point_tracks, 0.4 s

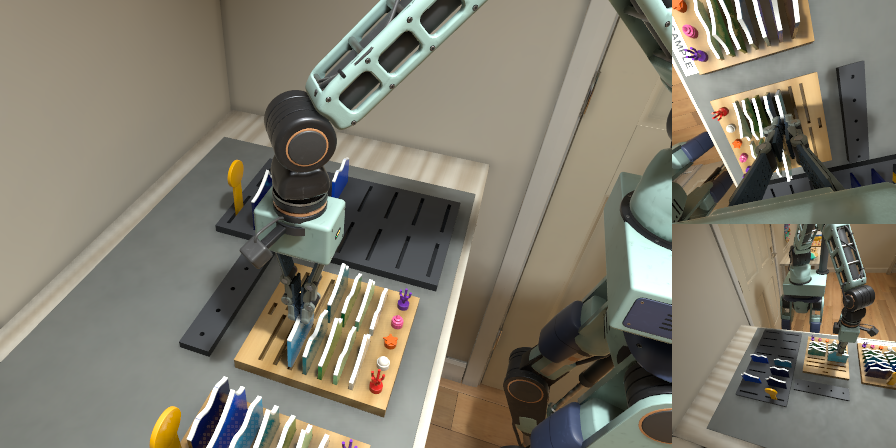R -49 115 741, -4 76 65, -94 -24 23, 5. Base. Camera 688, 4 -76 -65
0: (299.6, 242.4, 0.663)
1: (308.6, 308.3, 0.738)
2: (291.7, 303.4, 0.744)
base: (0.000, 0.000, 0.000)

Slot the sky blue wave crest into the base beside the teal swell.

0: (299.7, 251.1, 0.673)
1: (306.9, 314.8, 0.748)
2: (293.6, 310.9, 0.753)
